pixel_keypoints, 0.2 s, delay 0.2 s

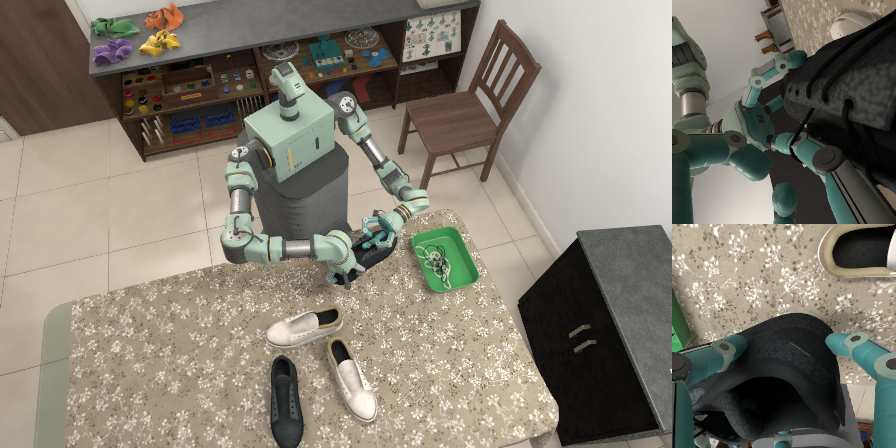R 30 153 1453, 13 37 92, -95 -21 22, 87, tips 0 -45 146, 42 25 146, -53 30 146. L 100 69 1433, -75 62 -21, 8 40 91, 9, tips 0 0 147, 16 -10 109, -17 -9 108. Base. Camera 1564, -1 -52 -85

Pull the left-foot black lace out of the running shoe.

R503550500521570501495562499t499523494i474488494m537477492 L557498491530531486532526479t500499500i500500500m500500500 B500500500
